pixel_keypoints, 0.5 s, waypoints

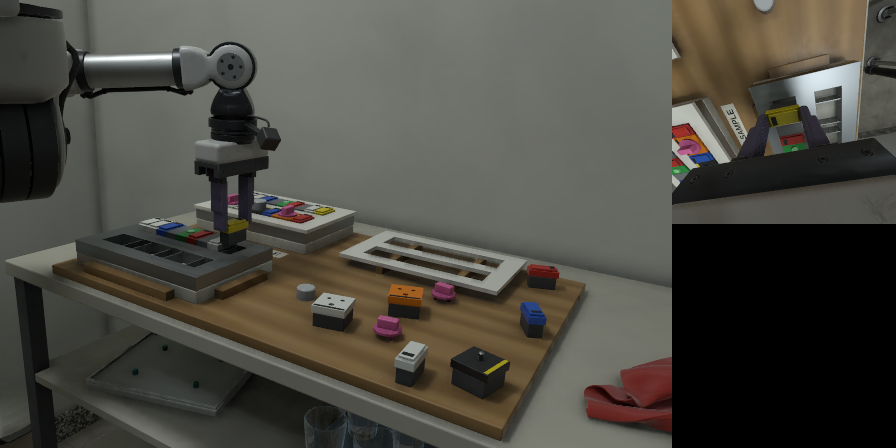R -156 -8 865, -5 96 28, -53 21 -82, 44. Base. Camera 339, 5 -96 -27

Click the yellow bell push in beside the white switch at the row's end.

R397405510409515504385527514 B500500500
